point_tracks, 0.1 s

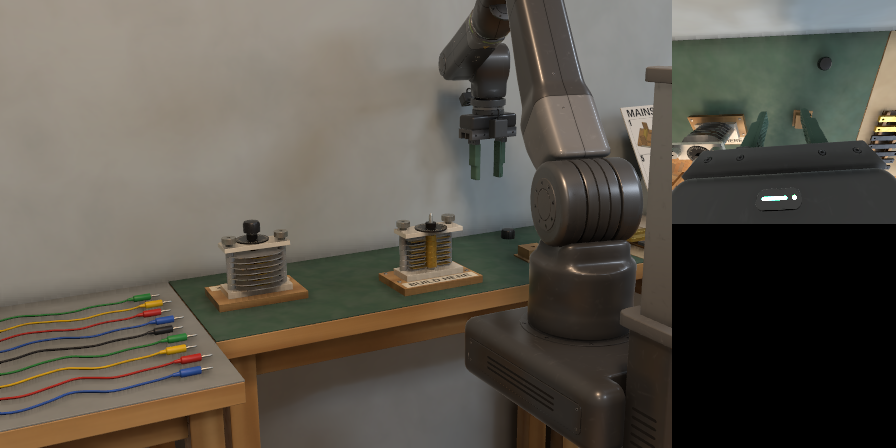R 312 -106 1707, 2 97 24, 89 -13 43, 46. Base. Camera 494, -3 -97 -25
0: (487.0, 113.2, 1.678)
1: (472.7, 173.1, 1.693)
2: (498.9, 169.8, 1.721)
base: (0.000, 0.000, 0.000)

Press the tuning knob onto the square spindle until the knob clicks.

0: (497.2, 115.2, 1.721)
1: (483.2, 173.6, 1.736)
2: (509.2, 170.3, 1.763)
